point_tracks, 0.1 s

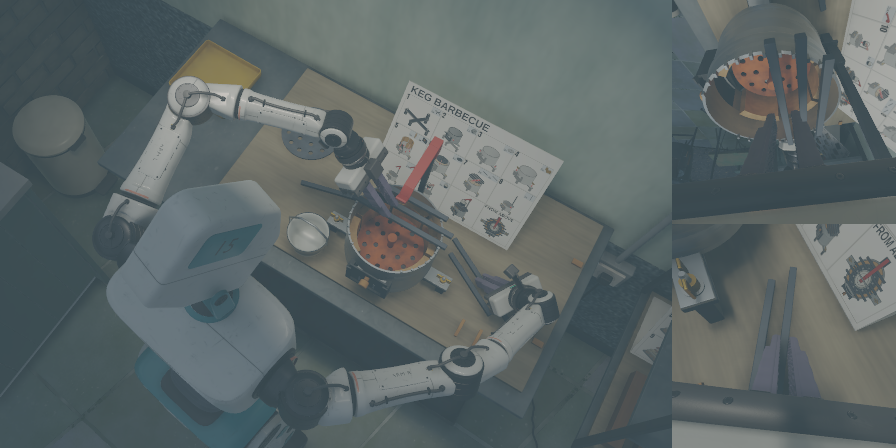R 380 146 1743, -31 -15 94, 88 -43 22, 12. L 120 -40 1550, 46 60 66, 53 -78 34, 22. Base. Camera 1683, 3 -39 -92
0: (508.0, 291.2, 1.630)
1: (477.5, 282.6, 1.740)
2: (487.7, 277.1, 1.746)
10: (364.8, 171.8, 1.472)
11: (391.9, 198.8, 1.558)
12: (382.8, 212.8, 1.543)
base: (0.000, 0.000, 0.000)

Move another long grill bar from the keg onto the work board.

0: (507.9, 291.4, 1.630)
1: (474.9, 284.0, 1.737)
2: (490.0, 275.9, 1.748)
10: (364.7, 171.8, 1.471)
11: (391.8, 198.8, 1.557)
12: (382.7, 212.8, 1.543)
